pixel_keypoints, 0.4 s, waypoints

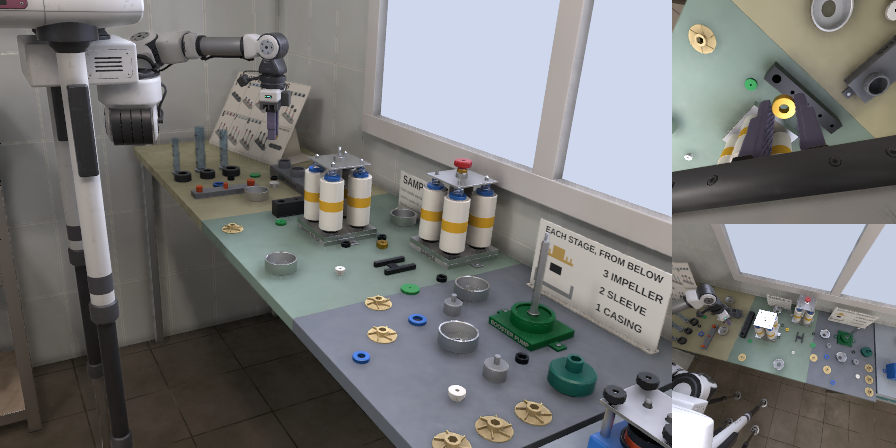R -167 -238 1605, -4 93 36, 10 -36 93, 23. Base. Camera 588, 4 -93 -36

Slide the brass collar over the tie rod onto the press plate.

R473280447475355451471351446 B500500500
